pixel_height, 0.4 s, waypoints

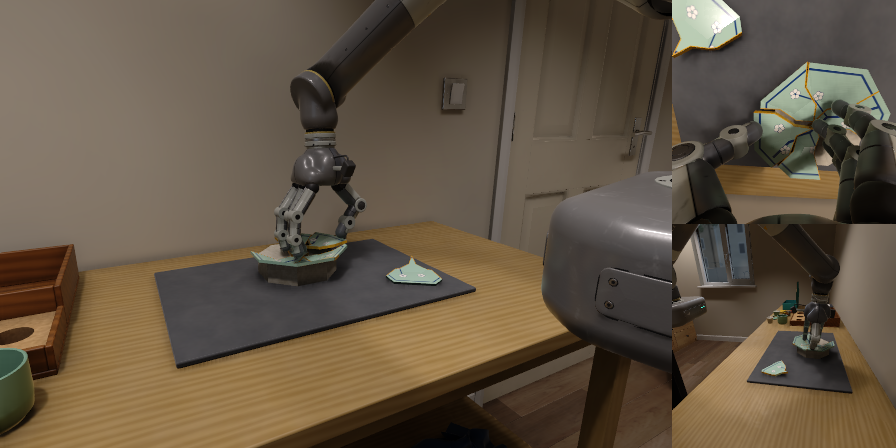R -22 231 768, 4 100 -9, -87 -1 -50, 66, tips 0 -39 160, 30 71 178, 0 50 180, -30 71 178. Base. Camera 299, 0 25 97, 100 0 0

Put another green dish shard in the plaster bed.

R324238067500500500486t500503499i500500500m500502499r500500500 B500500500
